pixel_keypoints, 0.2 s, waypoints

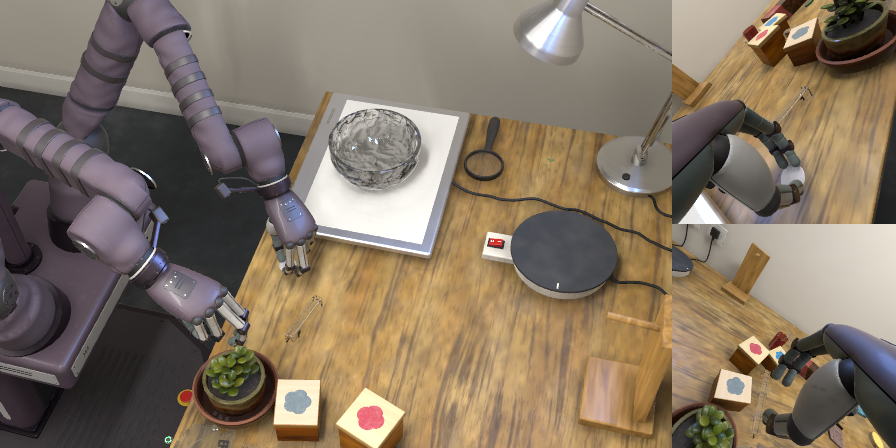R -179 167 1434, 24 70 68, 89 12 -44, 36, tips 14 17 139, 24 68 140, 6 67 140, -9 32 70, -22 31 62. L -94 75 1773, -1 67 74, -56 -61 56, 16, tips 14 -23 140, 24 -51 141, 7 -58 140, -9 -35 59, -23 -34 54. Camera 1428, -5 -65 -76

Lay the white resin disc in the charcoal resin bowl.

R357584500369653501400664499t500500500i500500500m500500500r499501499l500500500 L461460505459520502465530507t502493498i499503498m500503499r500500500l500500500
